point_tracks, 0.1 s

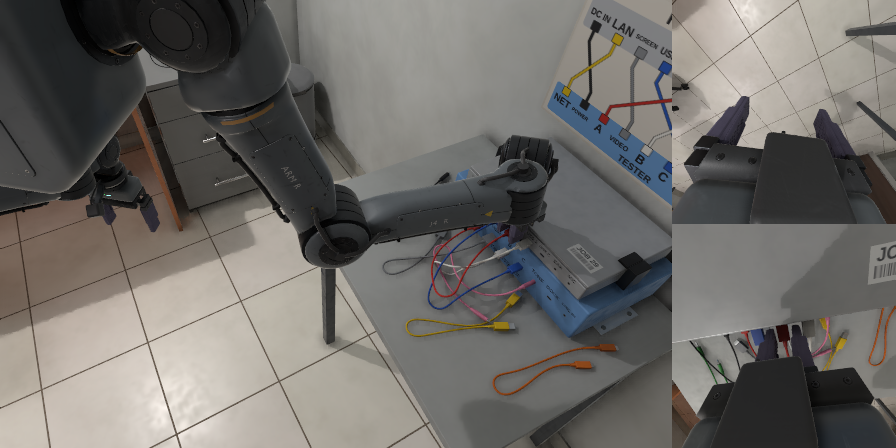R 341 13 905, 19 56 81, 44 69 -58, 23. L -451 -8 1022, -1 64 77, 98 15 -12, 94. Base. Camera 1604, 1 -64 -77
0: (517.3, 192.0, 0.807)
1: (502.2, 221.9, 0.917)
2: (516.6, 237.3, 0.892)
10: (111.1, 181.0, 0.930)
11: (155.0, 223.5, 1.015)
12: (107.0, 215.7, 1.028)
base: (0.000, 0.000, 0.000)

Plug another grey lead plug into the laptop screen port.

0: (518.5, 185.8, 0.794)
1: (501.8, 215.7, 0.906)
2: (518.9, 233.7, 0.877)
10: (111.1, 180.9, 0.930)
11: (155.1, 223.4, 1.015)
12: (107.1, 215.5, 1.029)
